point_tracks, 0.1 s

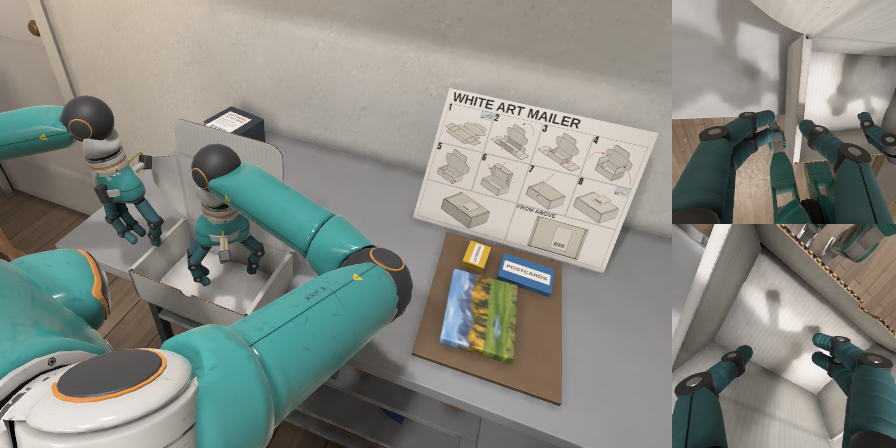R -199 86 841, -10 72 69, -96 12 -26, 66, tips 0 -44 146, 12 39 146, -12 39 147. L -360 20 857, 10 78 62, 91 18 -37, 27, tips 0 26 149, 12 -18 146, -12 -18 146. Base. Camera 1503, 5 -74 -67
0: (221.5, 222.8, 0.758)
1: (249.9, 266.5, 0.852)
2: (202.0, 273.5, 0.829)
3: (0.000, -0.044, 0.146)
4: (0.012, 0.039, 0.146)
5: (-0.012, 0.039, 0.147)
10: (116.8, 180.2, 0.782)
11: (151.9, 236.3, 0.848)
12: (133.0, 231.6, 0.866)
13: (0.000, 0.026, 0.149)
14: (0.012, -0.018, 0.146)
15: (-0.012, -0.018, 0.146)
base: (0.000, 0.000, 0.000)

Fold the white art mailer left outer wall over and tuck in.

0: (221.5, 208.4, 0.716)
1: (254.6, 254.0, 0.815)
2: (196.6, 264.6, 0.784)
3: (0.000, -0.049, 0.146)
4: (0.012, 0.048, 0.146)
5: (-0.012, 0.048, 0.147)
10: (124.7, 183.9, 0.776)
11: (155.8, 238.1, 0.850)
12: (137.7, 232.2, 0.863)
13: (0.000, 0.020, 0.147)
15: (-0.012, -0.018, 0.147)
